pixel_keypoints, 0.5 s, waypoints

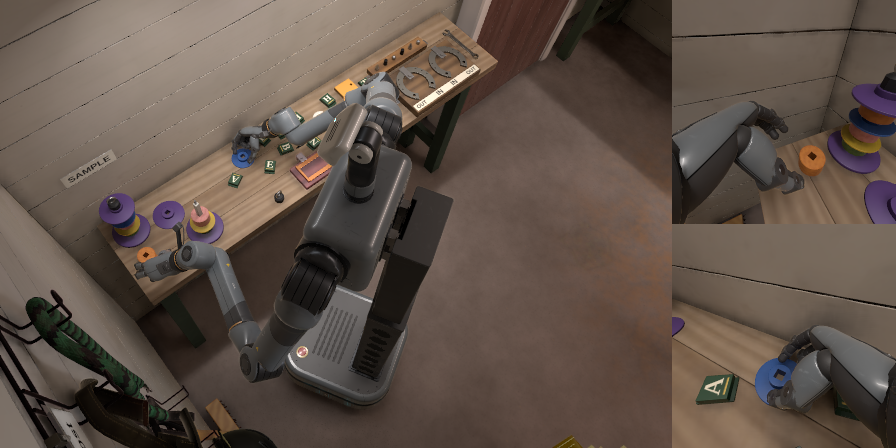R -319 -239 1958, -35 78 52, -77 -56 32, 29, tips 17 15 124, 26 77 125, 6 44 75, -13 40 67. L -537 107 1675, -36 -7 93, 82 -50 28, 68, tips 17 -4 124, 27 -89 125, 6 -89 125, -13 -40 67. Base. Camera 1685, 4 -44 -90

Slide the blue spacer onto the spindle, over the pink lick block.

R417351501409399503405393499t501521497i498480496m500500497r500500497 L321561500333540501303565499t500501500i500500500m500500500r500500500 B500500501
